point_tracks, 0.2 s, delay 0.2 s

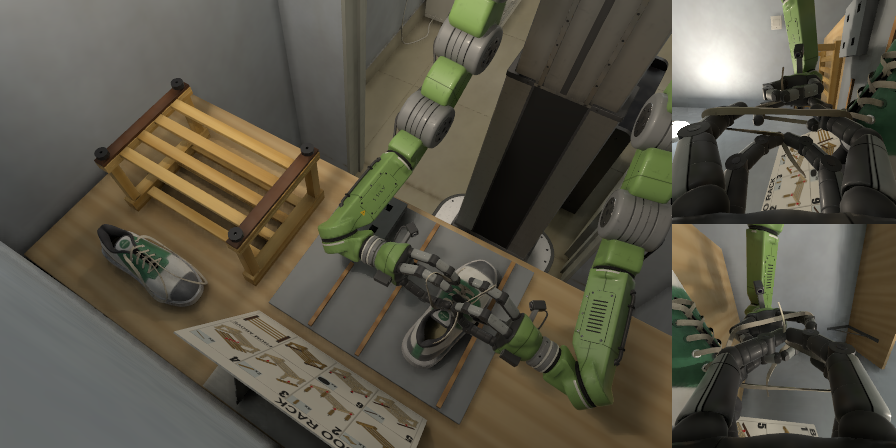R 211 118 892, 81 39 -44, -20 -52 -83, 0, tips 18 -3 143, 18 8 143, -18 40 147, -18 -37 147. L 231 141 882, -82 -55 18, -11 45 88, 69, tips 18 36 147, 18 -49 147, -18 -6 143, -18 6 142. Base. Camera 1024, -4 -49 -87
0: (392.6, 259.7, 0.945)
1: (448.5, 289.0, 0.900)
2: (448.4, 284.6, 0.884)
3: (0.018, -0.003, 0.143)
4: (0.018, 0.008, 0.143)
5: (-0.018, 0.040, 0.147)
6: (-0.018, -0.037, 0.147)
10: (518.8, 338.4, 0.861)
11: (452.9, 307.2, 0.921)
12: (469.6, 292.1, 0.843)
13: (0.018, 0.036, 0.147)
14: (0.018, -0.049, 0.147)
15: (-0.018, -0.006, 0.143)
16: (-0.018, 0.006, 0.142)
base: (0.000, 0.000, 0.000)

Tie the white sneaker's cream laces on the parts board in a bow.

0: (395.2, 259.7, 0.939)
1: (451.2, 290.5, 0.899)
2: (451.7, 286.3, 0.882)
3: (0.018, 0.004, 0.140)
4: (0.018, -0.004, 0.137)
5: (-0.018, 0.044, 0.147)
6: (-0.018, -0.038, 0.147)
10: (517.1, 336.2, 0.857)
11: (451.0, 306.7, 0.924)
12: (465.4, 289.9, 0.844)
14: (0.018, -0.051, 0.147)
15: (-0.018, 0.004, 0.138)
16: (-0.018, -0.004, 0.138)
